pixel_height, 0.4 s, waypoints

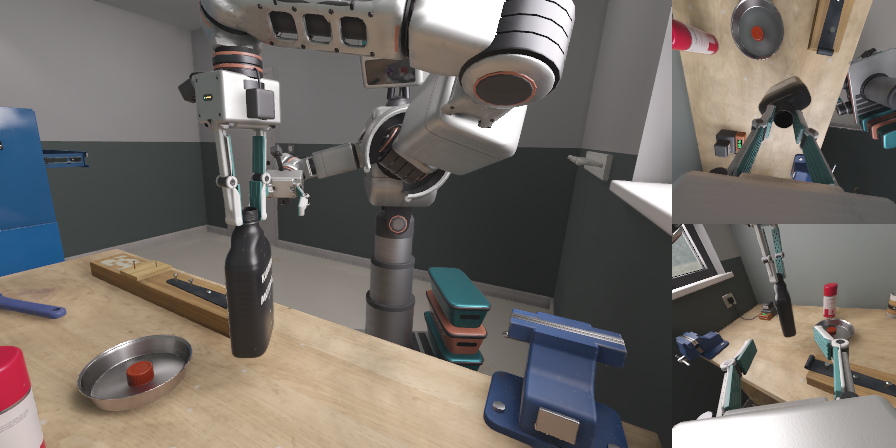R -133 149 742, 3 26 -97, -100 0 -3, 98. L -130 98 476, 0 100 0, 58 0 81, 32. Camera 395, 0 24 97, 100 -1 0

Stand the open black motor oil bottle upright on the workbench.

R276207246 L245249240500500500468
